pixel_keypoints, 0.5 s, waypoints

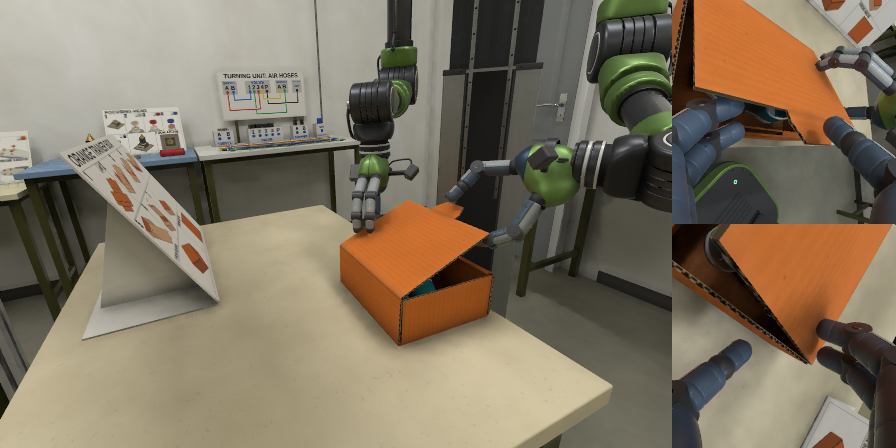R 58 11 610, -13 94 -32, -27 -34 -90, 48, tips 0 -33 146, 12 32 147, -12 32 147. L 197 -13 502, -76 48 44, -27 -85 45, 59, tips 0 39 146, 12 -37 146, -12 -37 147. Base. Camera 1086, -5 -94 -34

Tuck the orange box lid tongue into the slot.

R537420502534515498527498506t500500500i500497499m500500500 L704430559617476547644531505t500500500i500500500m500499500 B500500500
